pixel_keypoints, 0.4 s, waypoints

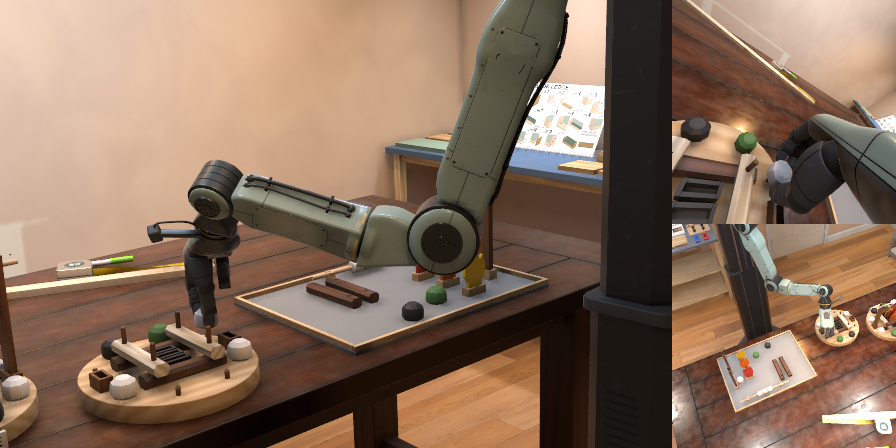R -215 146 1540, 6 97 25, -28 -22 93, 31, tips 19 31 148, 30 82 150, 8 81 149, -14 52 67. Base. Camera 1504, -5 -97 -25

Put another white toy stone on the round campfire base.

R365532501373641506368631497t500517495i499494499m500490496r500500500
